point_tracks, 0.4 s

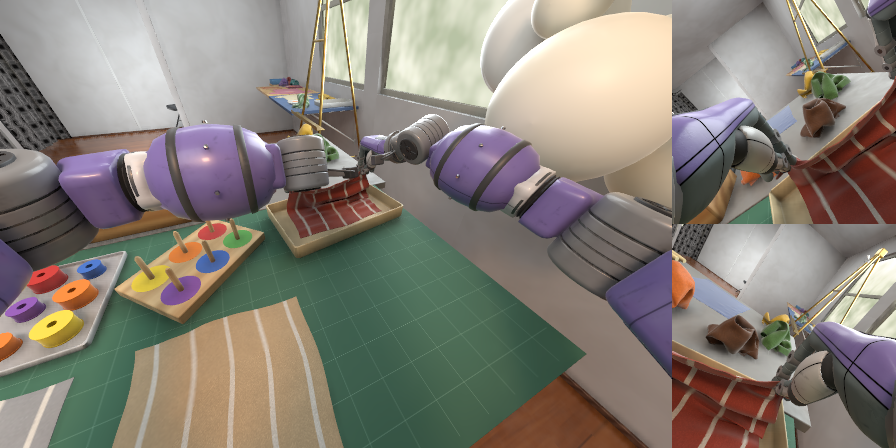R 75 -145 614, -17 48 86, -35 -85 40, 0, tips 15 48 123, 22 54 127, 3 46 125, -13 47 122. L -90 -88 538, -14 46 88, 29 86 -41, 0, tips 12 -48 124, 21 -51 126, 1 -52 128, -13 -47 122. Base. Head 0 37. Camera 361, 0 -80 -60
0: (376.7, 134.1, 0.510)
1: (363.9, 172.7, 0.610)
2: (361.0, 167.2, 0.618)
3: (0.015, 0.048, 0.123)
4: (0.022, 0.054, 0.127)
5: (0.003, 0.046, 0.125)
6: (-0.013, 0.047, 0.122)
10: (297.2, 148.9, 0.433)
11: (298.6, 189.9, 0.534)
12: (296.8, 183.2, 0.542)
13: (0.012, -0.048, 0.124)
14: (0.021, -0.051, 0.126)
15: (0.001, -0.052, 0.128)
16: (-0.013, -0.047, 0.122)
base: (0.000, 0.000, 0.000)
head: (0.000, 0.649)

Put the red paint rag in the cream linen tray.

0: (381.3, 140.7, 0.508)
1: (368.1, 179.8, 0.605)
2: (364.8, 174.4, 0.614)
3: (0.020, 0.079, 0.104)
4: (0.019, 0.030, 0.115)
5: (0.005, 0.036, 0.119)
10: (302.3, 156.7, 0.432)
11: (302.6, 198.0, 0.530)
12: (300.5, 191.4, 0.539)
13: (0.020, -0.083, 0.105)
14: (0.019, -0.027, 0.114)
15: (0.006, -0.036, 0.119)
16: (-0.013, -0.046, 0.122)
head: (0.002, 0.649)
